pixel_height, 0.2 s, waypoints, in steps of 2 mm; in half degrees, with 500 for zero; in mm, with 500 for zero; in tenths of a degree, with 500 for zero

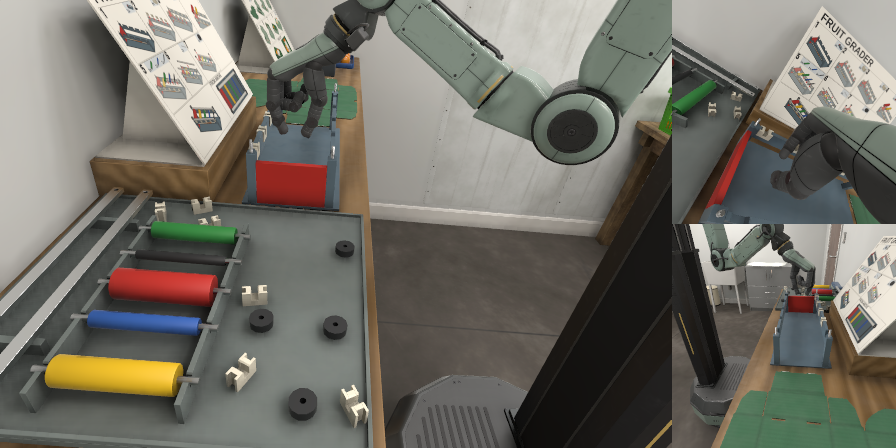R -54 275 722, 0 100 0, -98 0 22, 11, tips 19 34 148, 21 77 150, 8 52 89, -13 48 80. Base. Camera 1268, 4 55 83, 100 -8 0

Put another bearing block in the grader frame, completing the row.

R288156492499500500501t500500500i501501500m500500500r500500499 B501500500
